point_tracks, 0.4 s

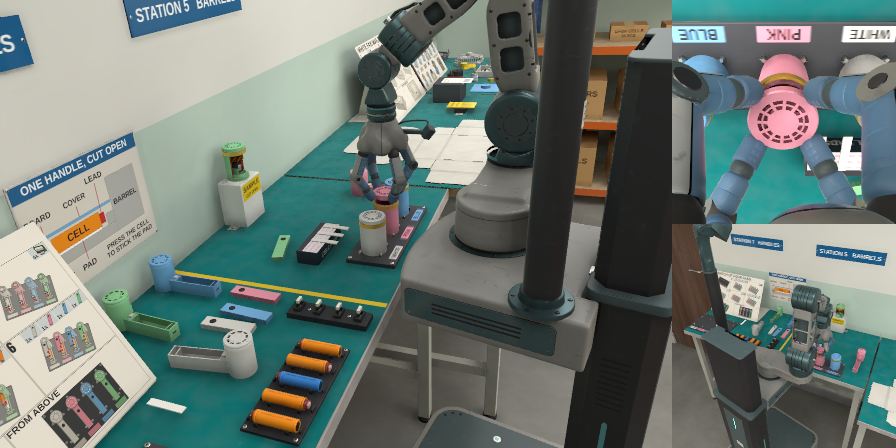R 106 -73 1201, 8 89 45, -91 25 -32, 48, tips 0 -34 156, 33 0 156, 0 33 156, -34 0 156. Base. Camera 592, -8 -89 -45
0: (381.5, 135.9, 1.147)
1: (397.8, 185.7, 1.212)
2: (370.1, 192.9, 1.190)
3: (0.000, -0.034, 0.156)
4: (0.033, 0.000, 0.156)
5: (0.000, 0.033, 0.156)
6: (-0.034, 0.000, 0.156)
base: (0.000, 0.000, 0.000)

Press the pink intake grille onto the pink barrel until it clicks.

0: (381.6, 139.9, 1.151)
1: (394.9, 190.1, 1.214)
2: (373.3, 195.7, 1.197)
3: (0.000, -0.018, 0.150)
4: (0.005, 0.000, 0.144)
5: (0.000, 0.006, 0.144)
6: (-0.007, 0.000, 0.144)
